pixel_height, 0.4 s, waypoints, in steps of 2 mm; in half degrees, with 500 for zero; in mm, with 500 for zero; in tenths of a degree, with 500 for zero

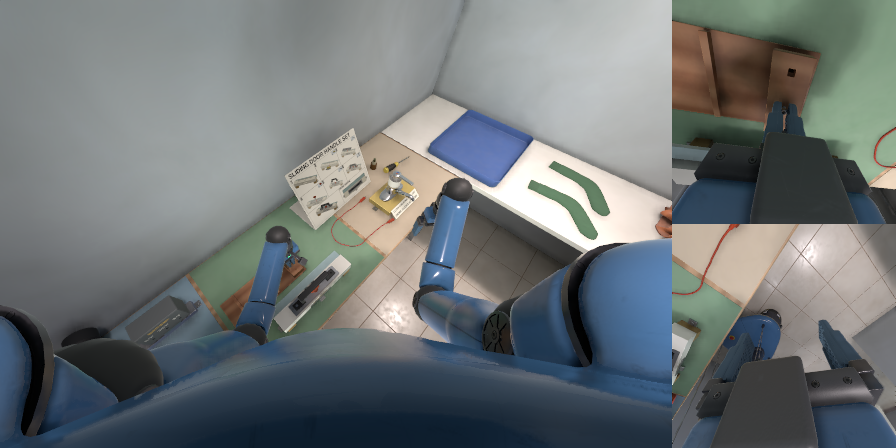R 341 716 406, 0 100 0, 100 0 10, 94. L -189 874 342, 0 100 0, 70 0 72, 9. Base. Camera 1684, 0 86 52, 100 0 0

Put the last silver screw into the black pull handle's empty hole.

L289260411500500500491 B500500500
